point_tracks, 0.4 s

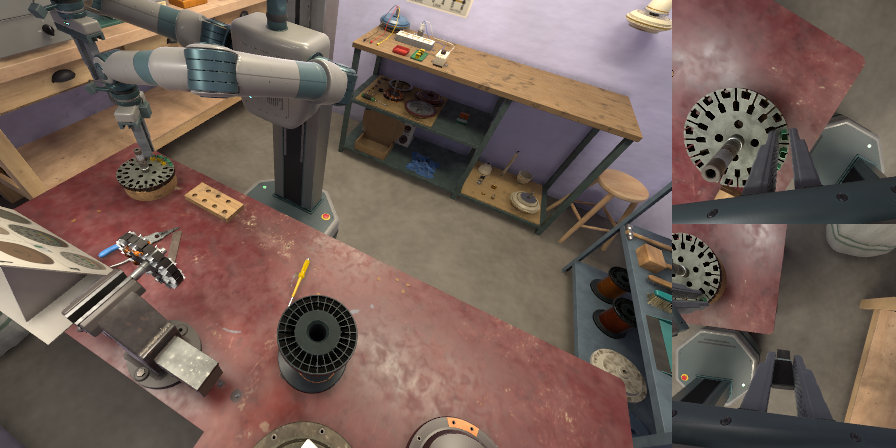R -729 -455 960, -13 64 75, -88 -43 21, 25. L -598 -234 988, -12 65 75, -17 -76 63, 17. Base. Camera 747, 13 -65 -75
0: (80.5, 33.1, 0.869)
1: (104.7, 78.3, 0.955)
2: (94.3, 73.5, 0.964)
10: (133.8, 115.2, 0.898)
11: (148.6, 146.1, 1.000)
12: (146.2, 153.1, 0.977)
base: (0.000, 0.000, 0.000)

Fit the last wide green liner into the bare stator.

0: (80.4, 33.0, 0.869)
1: (103.6, 77.8, 0.956)
2: (95.3, 74.0, 0.963)
10: (134.0, 111.1, 0.901)
11: (148.7, 142.3, 1.003)
12: (146.3, 149.2, 0.979)
